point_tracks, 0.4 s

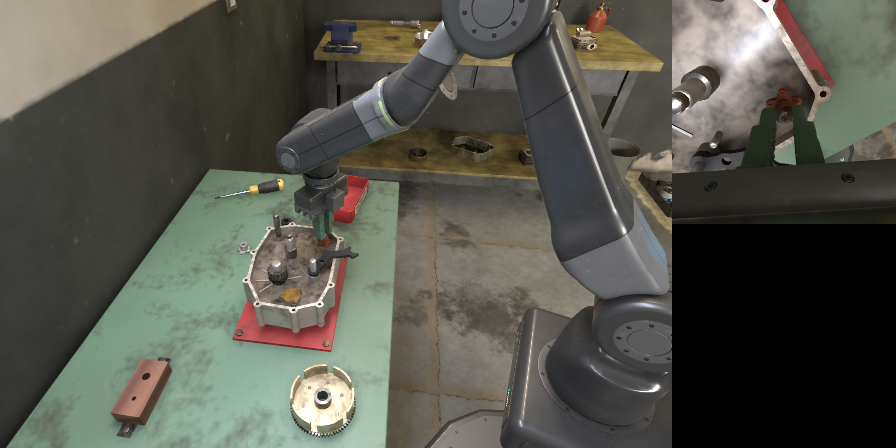R -26 14 854, 2 77 64, 63 -50 59, 14. Camera 676, -1 -77 -64
0: (320.3, 182.4, 0.778)
1: (317.3, 233.9, 0.844)
2: (327.8, 225.6, 0.864)

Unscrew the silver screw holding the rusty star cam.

0: (320.5, 182.2, 0.779)
1: (314.8, 230.4, 0.853)
2: (330.8, 228.8, 0.856)
